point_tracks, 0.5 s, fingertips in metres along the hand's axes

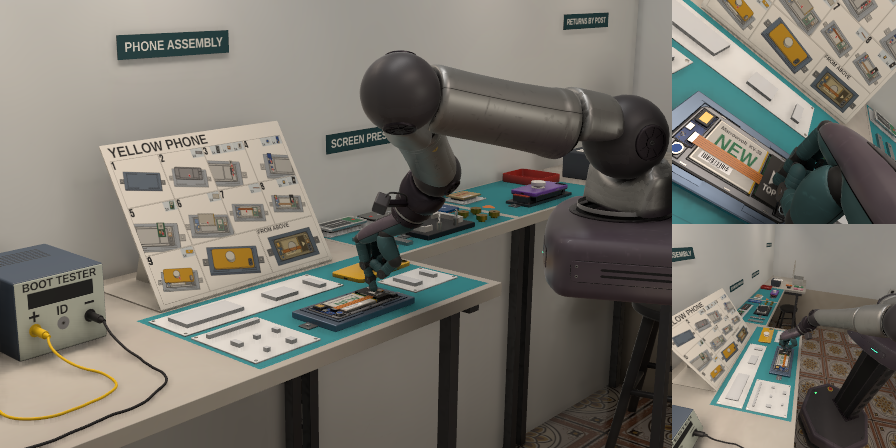R 67 102 1641, 0 97 24, -72 -17 67, 0, tips 21 44 81, 17 49 125, 6 44 75, -10 40 66, -22 39 60. Camera 525, 0 -97 -24
0: (375.1, 214.6, 1.611)
1: (378.9, 284.7, 1.634)
2: (370.0, 282.2, 1.647)
3 thumb: (0.021, 0.044, 0.081)
4 index: (0.017, 0.049, 0.125)
5 middle: (0.006, 0.044, 0.075)
6 ring: (-0.010, 0.040, 0.066)
7 little: (-0.022, 0.039, 0.060)

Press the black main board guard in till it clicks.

0: (375.1, 223.7, 1.615)
1: (379.2, 293.5, 1.638)
2: (370.4, 291.0, 1.651)
3 thumb: (0.021, 0.045, 0.081)
4 index: (0.017, 0.047, 0.125)
5 middle: (0.006, 0.043, 0.075)
